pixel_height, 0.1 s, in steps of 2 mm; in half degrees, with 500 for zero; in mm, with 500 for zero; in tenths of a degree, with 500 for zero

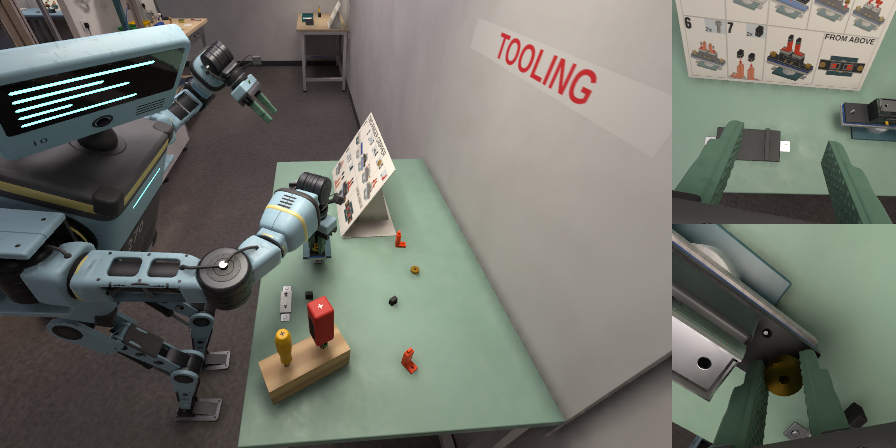R -48 659 647, 0 100 0, 82 -1 -57, 24. L -208 404 992, 65 76 -5, -8 0 -100, 58. Base. Camera 1590, 1 66 75, 100 -1 0

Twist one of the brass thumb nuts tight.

R316245465500552500494 L269113593 B500500500
